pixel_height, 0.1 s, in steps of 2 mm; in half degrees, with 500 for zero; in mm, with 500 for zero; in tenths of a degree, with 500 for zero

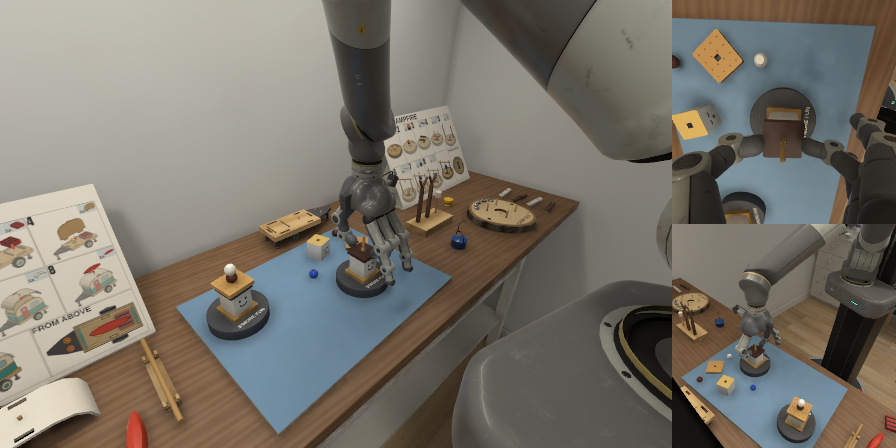R 59 404 601, 1 100 0, 69 0 -72, 43, tips 0 -36 158, 30 94 176, 0 31 160, -30 95 176. Base. Camera 1297, 0 49 87, 100 0 0

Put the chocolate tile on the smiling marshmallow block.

R363249446500500500501t500499502i500500500m500502500r500500500 B500500500
